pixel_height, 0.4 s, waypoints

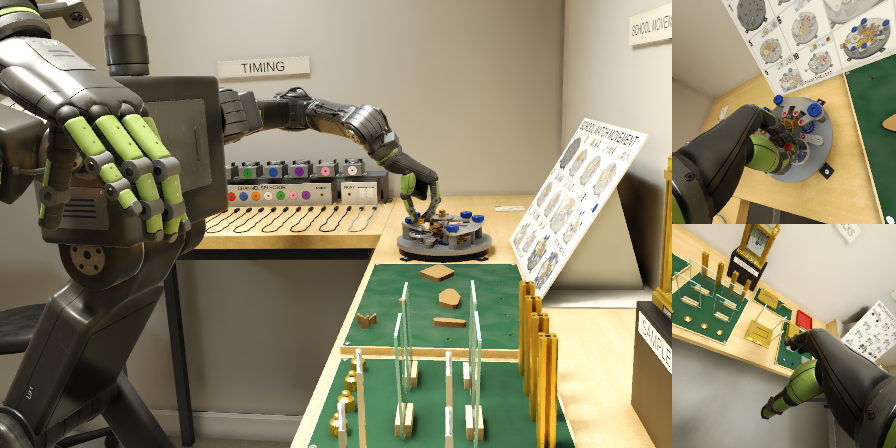R -178 90 472, 0 100 0, 93 0 -36, 96, tips 15 -12 123, 21 106 124, 4 106 125, -13 107 122, -28 104 102. L 162 271 1276, 2 100 1, -97 2 -26, 9, tips 15 -34 125, 24 -58 125, 6 -58 125, -10 -43 56, -22 -42 51. Base. Camera 344, -1 21 98, 100 5 0

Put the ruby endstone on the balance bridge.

R109216255 L420217067499500501491t500491497i499505499m500505498r500500500l500500500 B500500500
